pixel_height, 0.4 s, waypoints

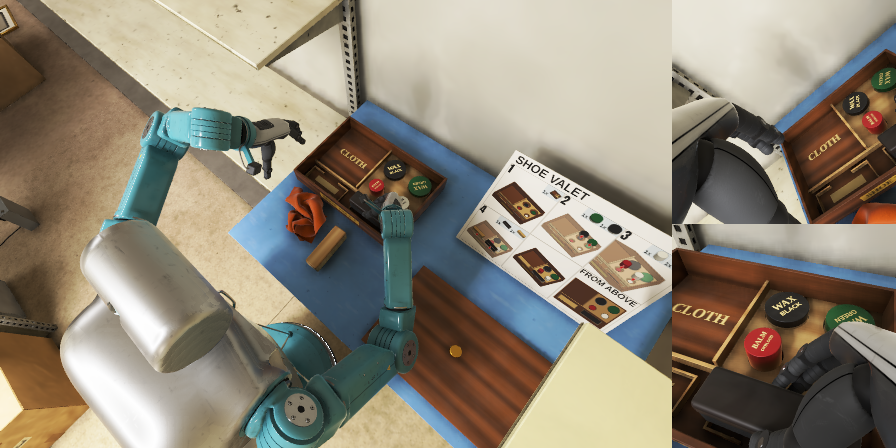R 3 911 451, -58 78 23, 65 27 71, 39, tips 15 19 124, 21 72 125, 4 74 125. L -195 661 472, 0 100 0, -62 0 -79, 96, tips 15 12 123, 21 -106 124, 4 -106 125. Base. Camera 987, -10 91 41, 99 11 0

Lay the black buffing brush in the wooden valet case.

R371208070500500499485t501513498i499492499m501494498 L283156326
